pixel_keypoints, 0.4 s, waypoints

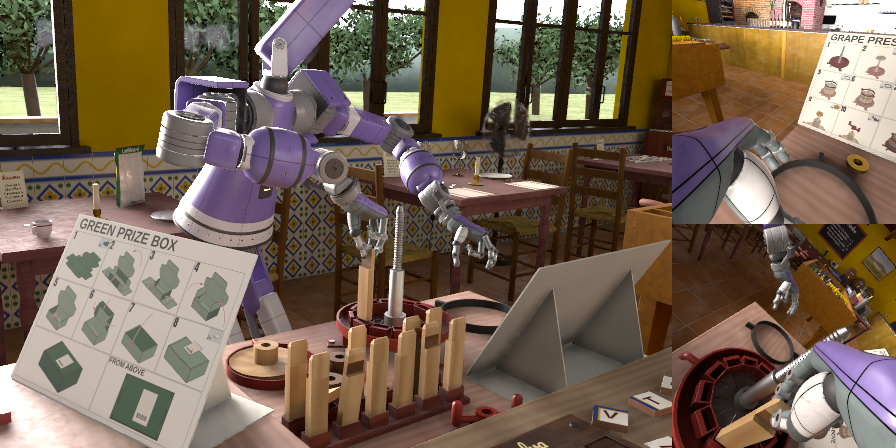R 70 61 1478, 7 99 12, 80 -13 58, 2, tips 15 38 124, 23 55 125, 6 55 125, -10 34 64. L 362 102 1793, -8 92 -38, -100 -5 8, 68, tips 15 -5 125, 24 -88 125, 6 -88 125, -10 -41 65. Base. Camera 616, 3 -98 -22

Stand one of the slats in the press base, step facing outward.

R527461501528544502534542499t506539477i495479490m499481488r501500500 L635494500616555500654557500t500500500i500500500m500499500r500500500 B500500500
